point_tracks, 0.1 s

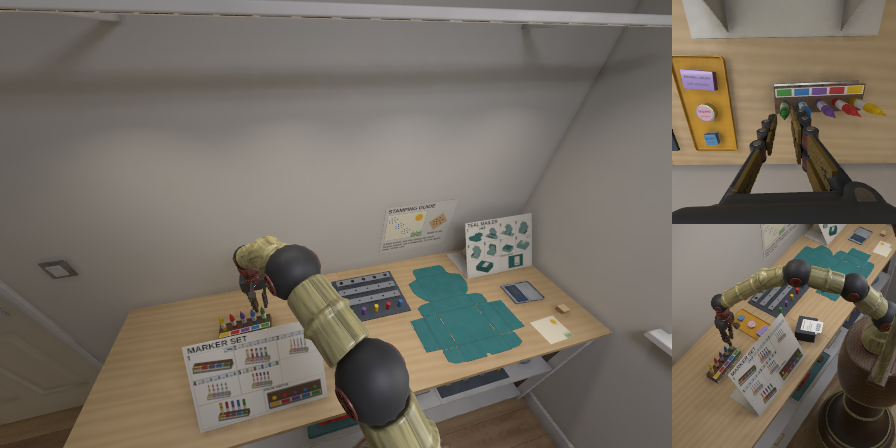R -311 332 1001, -1 79 61, -96 16 -22, 23. Base. Camera 1017, 1 -80 -60
0: (254.1, 284.9, 0.928)
1: (265.0, 302.2, 1.006)
2: (254.4, 304.6, 0.997)
base: (0.000, 0.000, 0.000)

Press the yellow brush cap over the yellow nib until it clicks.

0: (255.9, 280.1, 0.914)
1: (266.8, 298.1, 0.991)
2: (256.0, 300.5, 0.982)
